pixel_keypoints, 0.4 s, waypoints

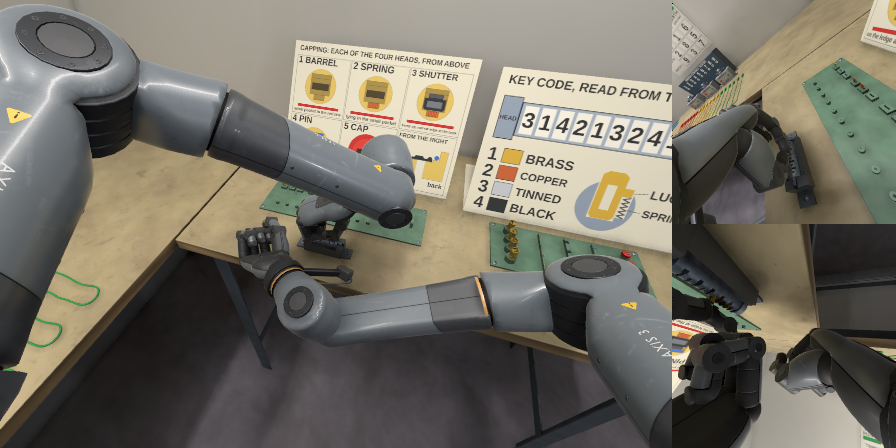R -142 -18 579, -29 -92 26, -59 38 71, 0, tips 38 63 102, 25 42 64, 6 40 65, -13 37 59. L -28 27 622, 0 69 72, 99 10 -9, 0, tips 17 -39 108, 24 -50 109, 6 -44 66, -13 -42 59. Base. Head 6 46. Camera 1322, 0 -69 -72

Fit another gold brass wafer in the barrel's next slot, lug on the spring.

R438578500t499501499i500500499m500499501r500500500 L483450503491522501479519503t500509500i501490499m500500508r500501507 B500500500
